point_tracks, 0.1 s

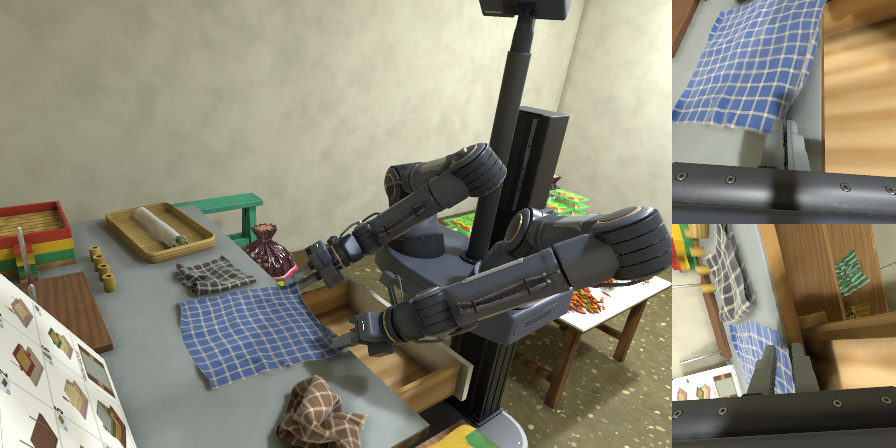R -110 150 1160, -86 52 -1, 45 75 49, 16. L 8 236 935, -74 38 56, 67 28 69, 2. Base. Camera 1390, 7 -92 -39
0: (332.0, 258.6, 1.161)
1: (286.6, 278.7, 1.151)
2: (293.8, 288.8, 1.169)
10: (387.2, 326.3, 0.867)
11: (342.5, 342.6, 0.942)
12: (335.2, 341.5, 0.927)
base: (0.000, 0.000, 0.000)

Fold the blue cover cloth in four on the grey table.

0: (332.0, 258.6, 1.161)
1: (287.2, 279.7, 1.153)
2: (293.0, 287.9, 1.167)
10: (387.1, 326.3, 0.867)
11: (342.2, 342.6, 0.942)
12: (335.3, 341.5, 0.927)
